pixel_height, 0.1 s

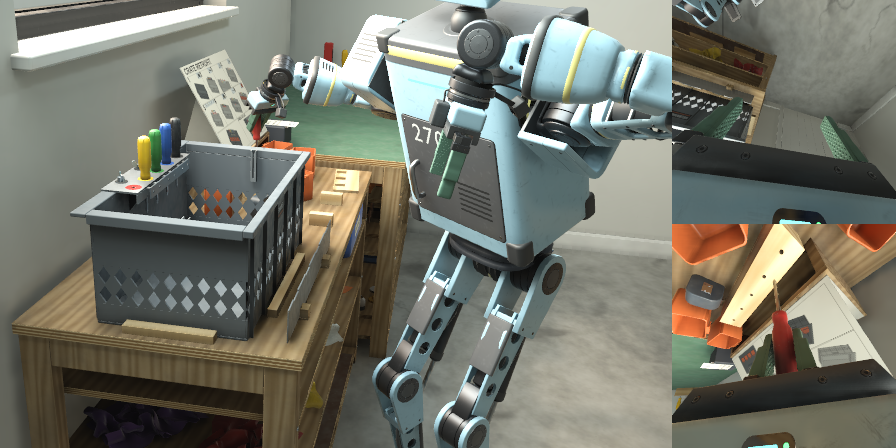R -208 490 2043, -37 84 40, -73 0 -68, 25. L 181 320 1058, -21 98 0, -3 0 -100, 110. Base. Camera 703, 2 36 93, 100 -5 0

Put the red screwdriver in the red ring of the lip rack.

R247116250500496499487 L441177383 B500500500
